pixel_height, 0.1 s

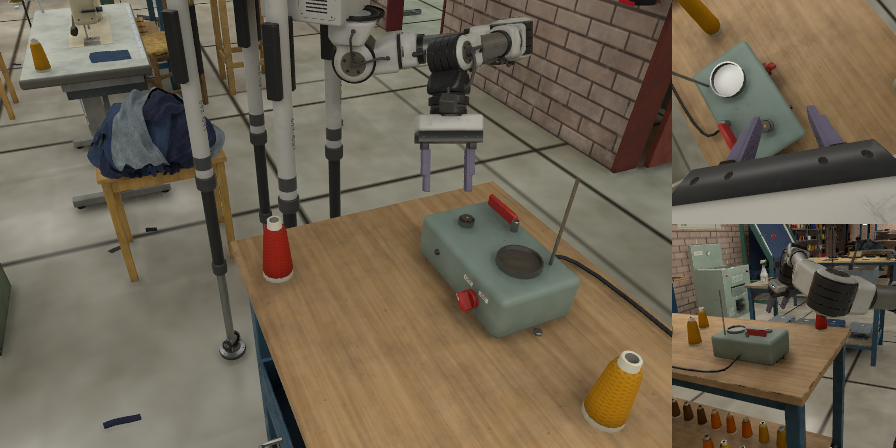R 199 493 786, 1 86 -51, -100 0 -1, 62. Camera 671, 0 59 80, 100 0 0

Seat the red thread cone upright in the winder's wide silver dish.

R415182183500501500509
